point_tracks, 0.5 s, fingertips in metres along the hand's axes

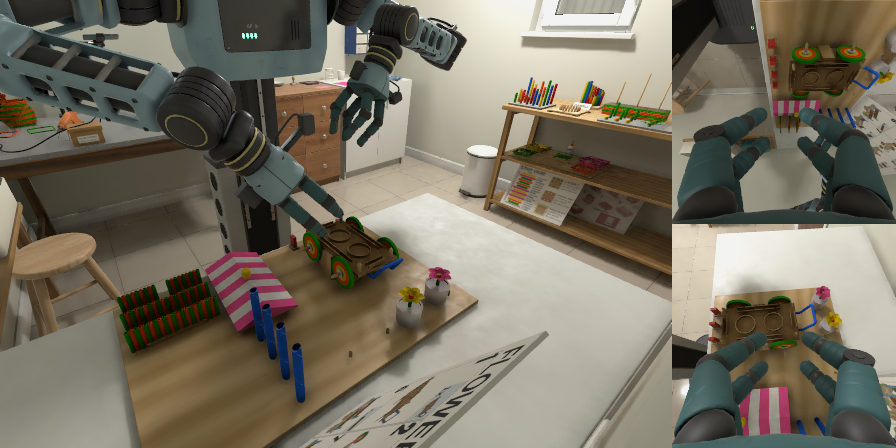R -26 -17 518, 57 50 65, 50 42 -76, 35, tips 18 -25 131, 19 26 131, -19 26 131, -19 -26 131. L 24 -181 675, -41 90 13, 58 37 -73, 32, tips 19 23 131, 19 -25 131, -19 -24 131, -19 24 131. Base. Camera 429, 0 -86 -51
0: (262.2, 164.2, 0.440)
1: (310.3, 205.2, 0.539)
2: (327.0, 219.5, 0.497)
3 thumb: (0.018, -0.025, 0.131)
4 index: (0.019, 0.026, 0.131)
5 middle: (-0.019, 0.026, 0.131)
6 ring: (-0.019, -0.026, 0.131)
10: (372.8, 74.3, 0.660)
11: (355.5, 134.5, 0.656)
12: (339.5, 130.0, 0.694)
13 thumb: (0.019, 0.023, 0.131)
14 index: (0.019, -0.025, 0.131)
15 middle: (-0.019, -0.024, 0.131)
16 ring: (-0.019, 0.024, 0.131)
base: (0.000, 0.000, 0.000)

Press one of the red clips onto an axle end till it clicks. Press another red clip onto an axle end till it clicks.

0: (254.7, 164.8, 0.509)
1: (306.0, 201.6, 0.594)
2: (301.2, 216.5, 0.579)
3 thumb: (0.018, -0.013, 0.128)
4 index: (0.019, 0.010, 0.128)
5 middle: (-0.019, 0.009, 0.128)
6 ring: (-0.019, -0.010, 0.128)
10: (365.7, 99.6, 0.685)
11: (348.0, 157.4, 0.686)
12: (335.7, 152.8, 0.717)
13 thumb: (0.019, 0.018, 0.131)
14 index: (0.019, -0.021, 0.131)
15 middle: (-0.019, -0.019, 0.131)
16 ring: (-0.019, 0.019, 0.130)
